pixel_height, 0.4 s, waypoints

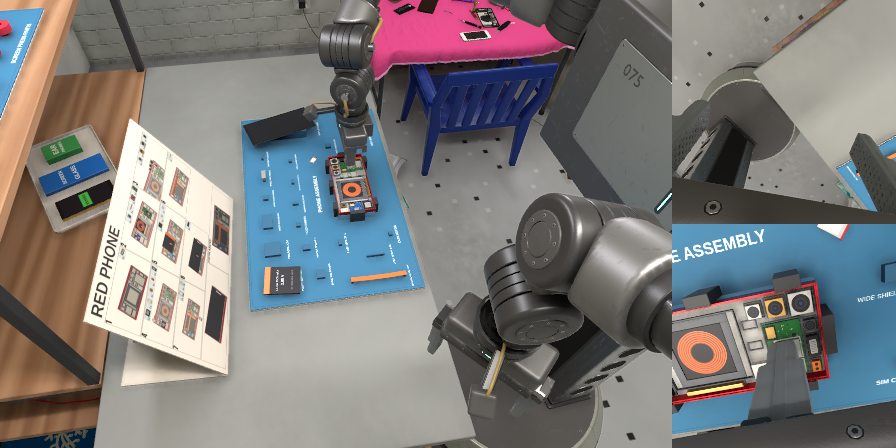R 35 784 767, 0 100 0, -17 0 98, 0. L 178 592 207, 0 100 0, -76 0 65, 110. Base. Camera 836, 0 80 60, 100 0 0

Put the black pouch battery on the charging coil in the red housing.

R340171061500474500552 L475374245500500500500 B500500500
